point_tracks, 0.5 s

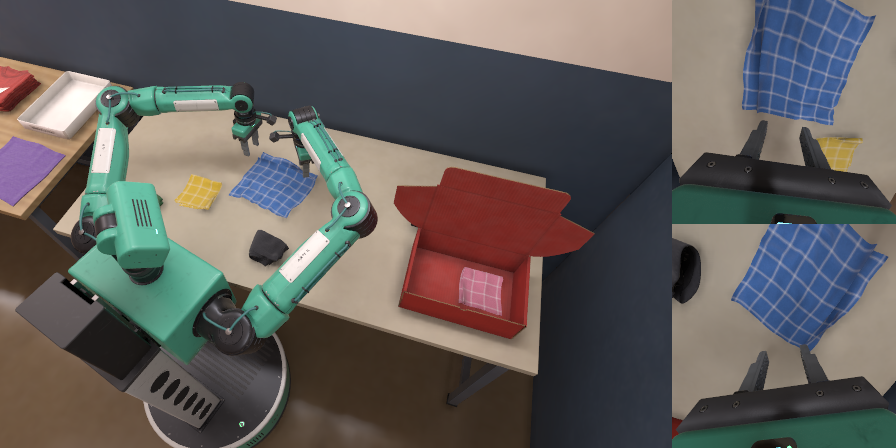R -108 -189 1396, -6 57 82, -27 -80 54, 47. L -295 -267 1442, -4 59 81, -42 73 -54, 48. Base. Camera 2019, 1 -54 -84
0: (302.7, 140.7, 1.298)
1: (305.2, 174.2, 1.378)
2: (300.7, 159.8, 1.414)
10: (245.3, 119.1, 1.345)
11: (244.9, 152.4, 1.424)
12: (255.3, 140.2, 1.461)
base: (0.000, 0.000, 0.000)

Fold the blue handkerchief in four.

0: (295.4, 147.2, 1.277)
1: (296.2, 180.6, 1.358)
2: (298.8, 164.8, 1.396)
10: (239.1, 125.7, 1.322)
11: (239.8, 158.5, 1.405)
12: (250.3, 145.4, 1.439)
